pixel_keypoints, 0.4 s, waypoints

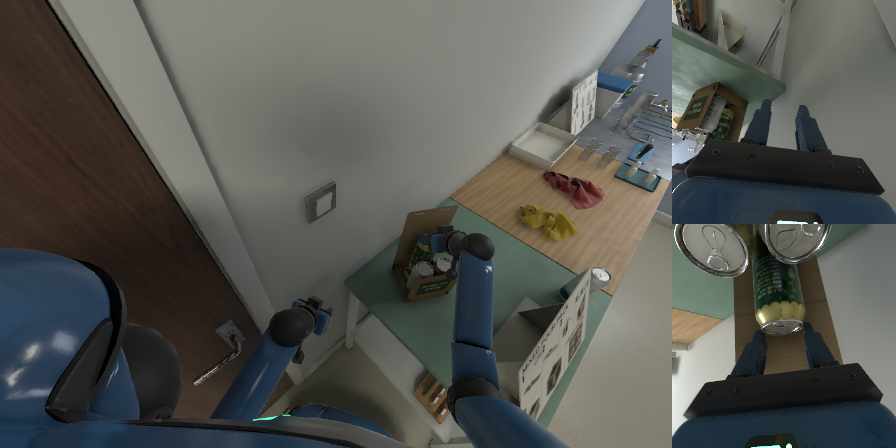R 302 43 852, -14 -7 99, -98 15 -13, 51. L -41 243 753, 25 14 96, -90 -33 28, 36. Base. Camera 918, 0 -65 -76

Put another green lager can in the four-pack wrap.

R605529501594520500576524501 L470639501476620501493632501 B500500500
